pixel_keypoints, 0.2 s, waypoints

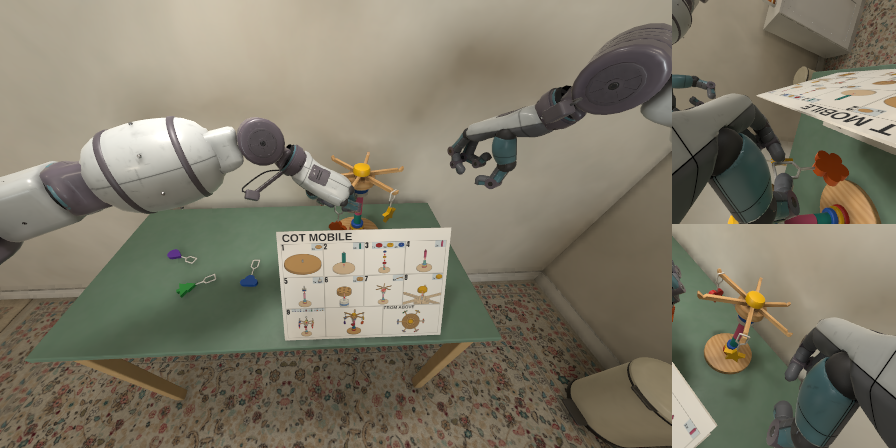R 306 -105 515, 0 73 69, -43 -62 66, 17, tips 24 32 133, 26 84 135, 9 54 93. L 11 -47 586, 26 27 93, -91 -27 33, 8, tips 25 -36 133, 26 -76 136, 9 -54 85. Base. Head -2 43. Camera 642, 0 -73 -69

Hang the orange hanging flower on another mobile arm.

R657350500639438495624424504t500500500i500500500m500500500 L490443499499471497506474502t500497499i500503498m500500500 B500500500
